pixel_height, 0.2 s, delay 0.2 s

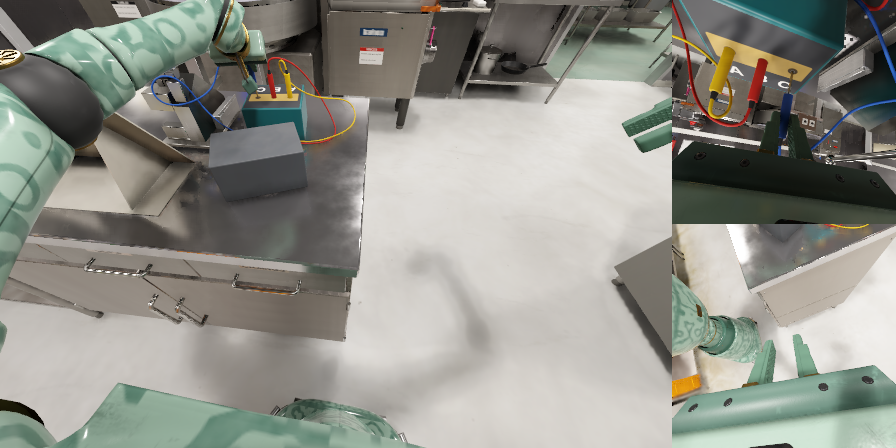R 374 162 266, -57 80 17, 29 0 96, 26. L -219 235 686, -10 61 79, -99 1 -13, 13. Base. Camera 427, 0 79 61, 100 0 0

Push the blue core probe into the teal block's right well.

R645131265 L251079159500499499487 B500500500
